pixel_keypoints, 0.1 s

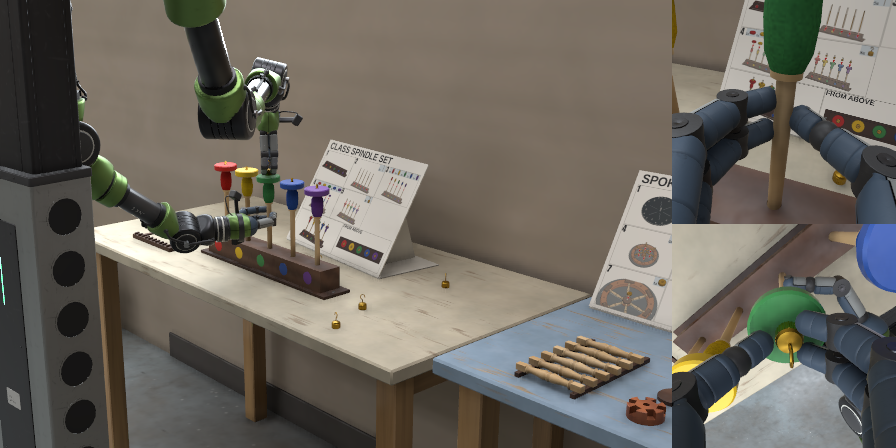R -164 -137 2316, 1 97 23, 16 23 -96, 14, tips 0 -16 144, 12 16 146, -12 15 146. L -166 -21 2337, 55 -22 81, 84 15 -53, 6, tips 0 11 145, 12 -12 146, -12 -12 147. Base. Camera 740, 0 -96 -26

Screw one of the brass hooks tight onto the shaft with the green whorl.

R430340500430413498433416502t500500500i500500500m500500500 L398501502435487501428484500t500488495i500509496m500512495 B500500500
